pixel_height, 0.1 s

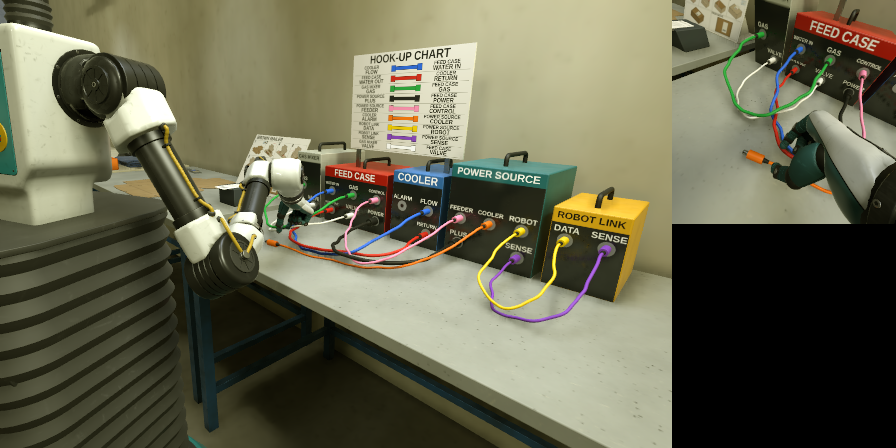R -137 309 1033, -37 90 22, 53 0 85, 13, tips 15 27 124, 15 66 125, 6 44 74, -10 40 66, -21 39 60. Base. Camera 377, 1 28 96, 100 -3 0

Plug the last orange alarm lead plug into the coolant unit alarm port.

R279230053502501504499t501500500i500499500m500499500l500500500 B500500500
